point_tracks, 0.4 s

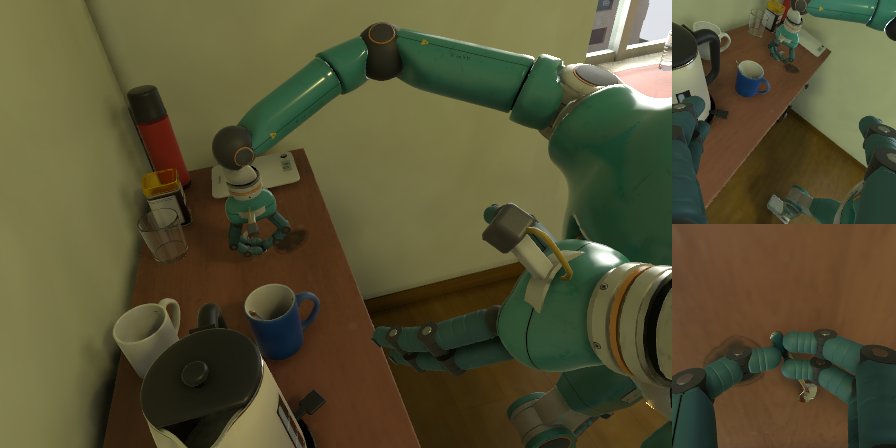R -145 49 887, 8 73 68, -96 23 -14, 0, tips 0 -11 129, 12 8 131, -12 5 129. L 96 46 379, -41 -3 91, 65 -71 27, 126, tips 0 75 145, 12 -74 147, -12 -74 147. Camera 583, -11 -80 -59
0: (248.7, 201.1, 0.806)
1: (266.4, 246.5, 0.889)
2: (256.3, 248.9, 0.886)
3: (0.000, -0.011, 0.129)
4: (0.012, 0.008, 0.131)
5: (-0.012, 0.005, 0.129)
10: (576.6, 305.3, 0.270)
11: (496.7, 216.0, 0.399)
12: (395.8, 345.5, 0.360)
13: (0.000, 0.075, 0.145)
14: (0.012, -0.074, 0.147)
15: (-0.012, -0.074, 0.147)

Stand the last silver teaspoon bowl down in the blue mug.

0: (251.8, 213.1, 0.822)
1: (268.8, 256.6, 0.904)
2: (259.0, 259.0, 0.901)
3: (0.000, -0.010, 0.129)
4: (0.012, 0.003, 0.128)
5: (-0.012, 0.006, 0.129)
10: (576.4, 305.6, 0.270)
11: (496.5, 216.2, 0.399)
12: (395.7, 345.8, 0.360)
